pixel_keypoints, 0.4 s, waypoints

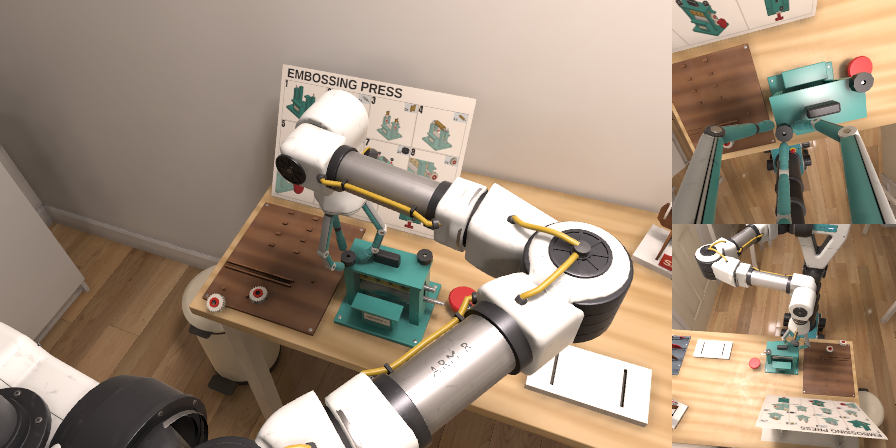R 22 55 994, 9 66 75, 39 67 -63, 33, tips 0 -24 199, 20 11 199, -20 11 200. Base. Camera 936, -9 -66 -75

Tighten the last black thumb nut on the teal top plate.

R506479502500534501523562503t500500500i501500500m498501501 B500500500
